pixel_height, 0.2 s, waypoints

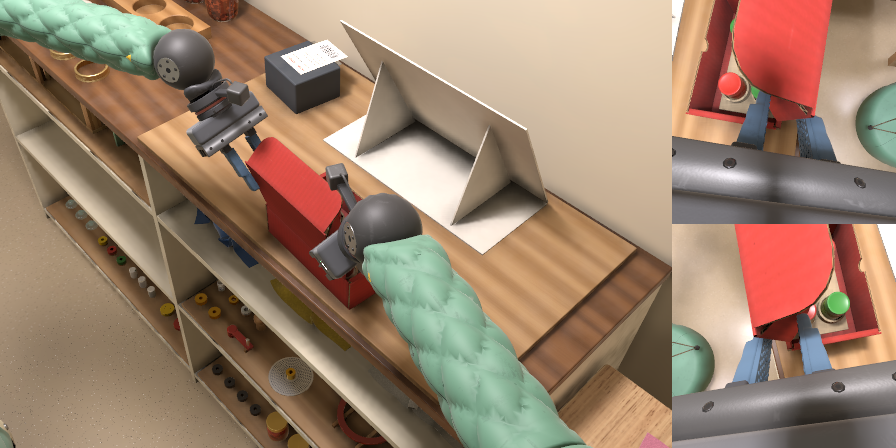R 9 777 698, -25 77 58, 76 -22 61, 26. L -108 777 842, 52 77 -37, -76 22 -61, 27. Base. Camera 939, 1 72 69, 100 -1 0

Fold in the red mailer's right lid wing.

R347251177501500500500 L248157176500500500499
